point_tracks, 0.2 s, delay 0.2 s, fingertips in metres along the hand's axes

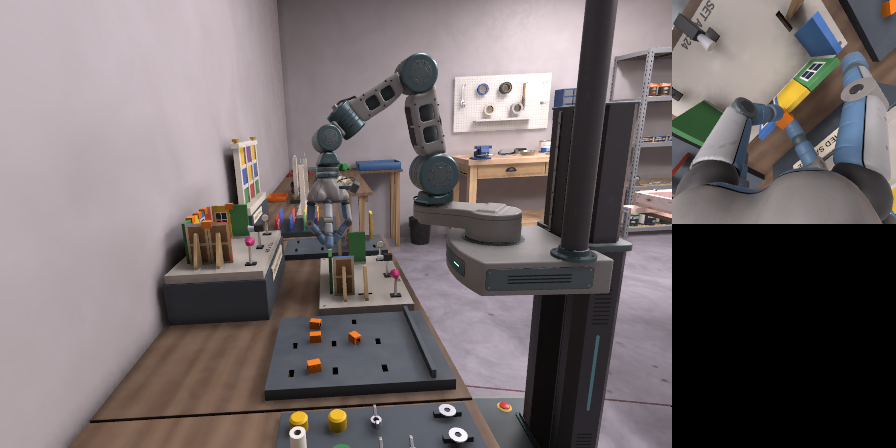R -18 38 1020, 2 100 8, -100 3 -1, 9, tips 0 -14 156, 98 0 156, 0 14 157, -97 0 156. Base. Camera 402, -5 -97 -24
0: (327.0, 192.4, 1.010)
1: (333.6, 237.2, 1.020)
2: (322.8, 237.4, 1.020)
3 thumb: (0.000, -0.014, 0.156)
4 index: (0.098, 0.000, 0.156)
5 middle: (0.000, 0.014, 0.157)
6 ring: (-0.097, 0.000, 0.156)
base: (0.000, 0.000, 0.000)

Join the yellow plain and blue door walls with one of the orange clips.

0: (327.1, 196.3, 1.013)
1: (332.0, 241.0, 1.023)
2: (324.5, 241.2, 1.022)
3 thumb: (0.000, 0.011, 0.140)
5 middle: (0.000, -0.026, 0.125)
